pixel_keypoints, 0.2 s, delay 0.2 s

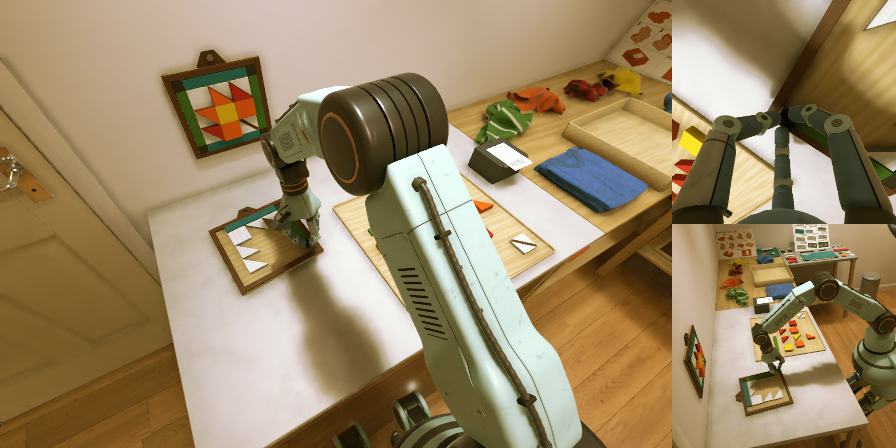R -68 38 773, 15 77 62, -55 -46 70, 14, tips 0 -13 144, 15 6 146, -15 6 146. Base. Camera 664, 0 -64 -77

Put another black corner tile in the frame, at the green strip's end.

R462464501475525507470519494t500500501i492499497m508499497 B500500500
